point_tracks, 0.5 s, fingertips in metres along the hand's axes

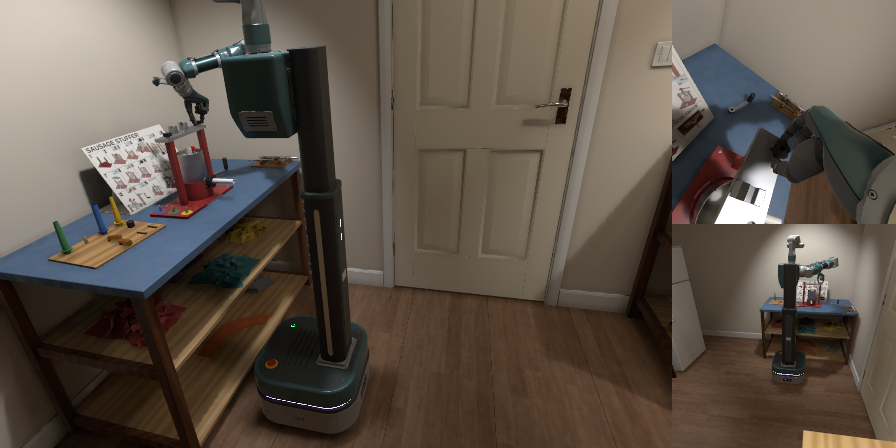R -567 -423 1654, 7 90 43, 33 -43 84, 17, tips 15 24 124, 15 69 125, 7 44 63, -11 43 56, -22 42 51. Base. Camera 1349, -7 -90 -43
0: (190.9, 89.9, 1.603)
1: (194.6, 121.3, 1.638)
2: (200.1, 119.4, 1.670)
3 thumb: (0.015, 0.024, 0.124)
4 index: (0.015, 0.069, 0.125)
5 middle: (0.007, 0.044, 0.063)
6 ring: (-0.011, 0.043, 0.056)
7 little: (-0.022, 0.042, 0.051)
base: (0.000, 0.000, 0.000)

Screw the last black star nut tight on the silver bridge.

0: (191.4, 89.9, 1.603)
1: (199.6, 120.9, 1.638)
2: (196.3, 119.6, 1.672)
3 thumb: (0.015, 0.019, 0.124)
4 index: (0.015, 0.074, 0.125)
5 middle: (0.006, 0.043, 0.073)
6 ring: (-0.010, 0.041, 0.062)
7 little: (-0.022, 0.040, 0.057)
